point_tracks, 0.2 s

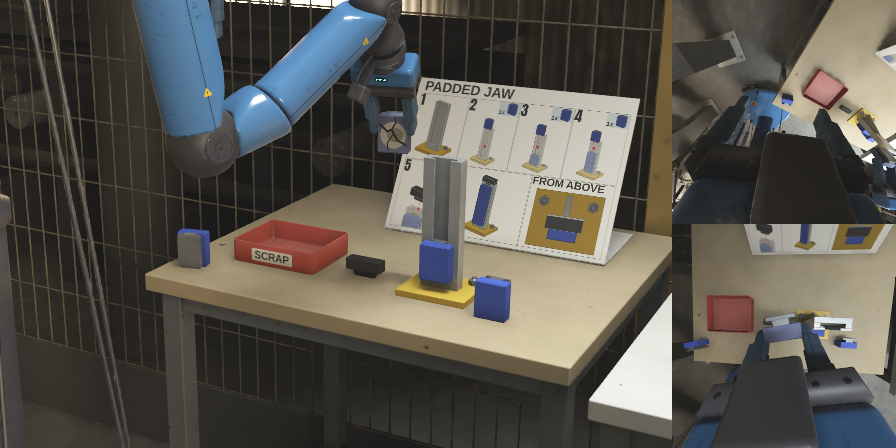R 88 -156 1731, 15 68 72, 95 9 -28, 48. L -258 -338 1954, 0 95 31, 99 6 -16, 94. Base. Camera 1460, 0 -95 -31
0: (383.1, 61.1, 1.645)
1: (371.1, 120.6, 1.740)
2: (413.6, 123.5, 1.721)
10: (184.8, -41.4, 1.917)
11: (219.0, 30.0, 1.945)
12: (156.0, 28.2, 1.964)
base: (0.000, 0.000, 0.000)

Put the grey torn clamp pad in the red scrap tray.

0: (362.8, 75.2, 1.678)
1: (351.1, 132.9, 1.771)
2: (386.6, 134.5, 1.760)
10: (184.4, -41.5, 1.917)
11: (218.8, 29.8, 1.945)
12: (155.8, 28.1, 1.963)
